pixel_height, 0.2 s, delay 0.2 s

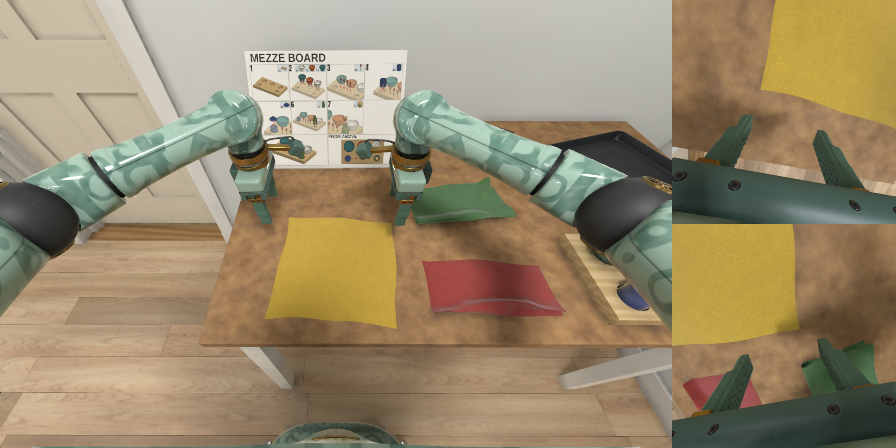R 135 450 408, 0 100 -1, 0 1 100, 75. L -146 448 408, 7 100 0, -2 0 -100, 71. Base. Head 0 52. Camera 544, 0 78 62, 100 0 0

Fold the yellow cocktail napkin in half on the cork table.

R393226074500505500500 L276224075500504503506 B500500500
